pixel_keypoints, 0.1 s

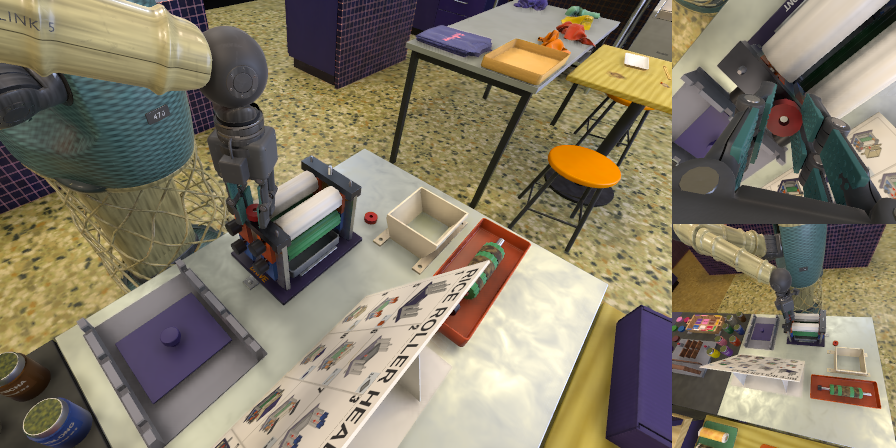R -136 -25 559, -5 68 73, 98 18 -10, 26. Base. Camera 1432, 5 -68 -73

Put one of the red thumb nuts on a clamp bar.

R408386500407464515432488485 B500500500
